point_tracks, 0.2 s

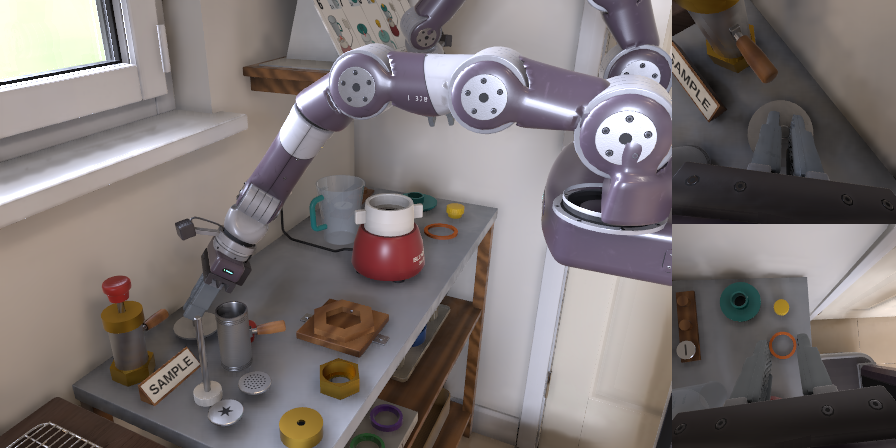R 225 -227 1213, 31 60 74, 92 1 -40, 30. L -241 145 964, -53 82 20, -26 -39 88, 12. Base. Camera 575, -2 -91 -41
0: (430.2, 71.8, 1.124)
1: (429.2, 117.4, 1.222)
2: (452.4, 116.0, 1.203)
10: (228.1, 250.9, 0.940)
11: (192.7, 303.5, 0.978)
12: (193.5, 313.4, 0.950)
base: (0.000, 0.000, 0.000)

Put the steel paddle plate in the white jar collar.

0: (430.5, 71.7, 1.124)
1: (429.4, 117.3, 1.222)
2: (452.6, 115.9, 1.203)
10: (244.0, 226.3, 0.937)
11: (208.2, 281.8, 0.970)
12: (209.0, 287.5, 0.952)
